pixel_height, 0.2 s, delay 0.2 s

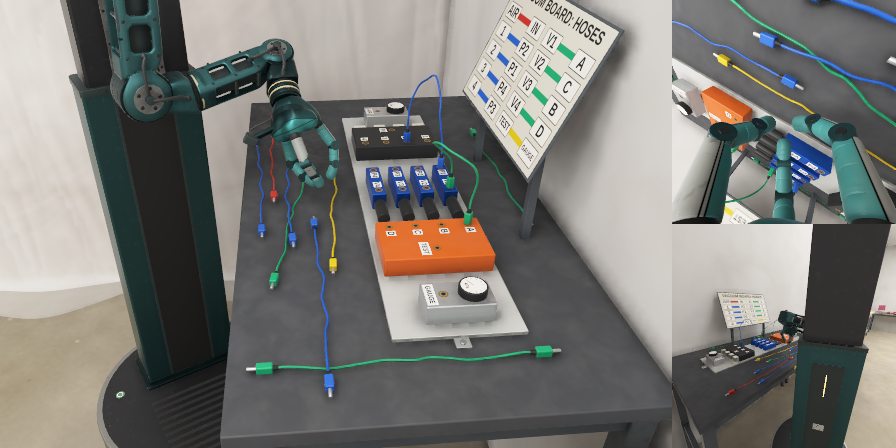R -33 557 1028, 40 87 -28, 13 25 96, 24, tips 0 -20 152, 17 10 152, -18 10 152. Base. Camera 647, 0 54 84, 100 0 0

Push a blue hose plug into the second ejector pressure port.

R297203056453477531499t500500500i500500500m500500500 B500500500
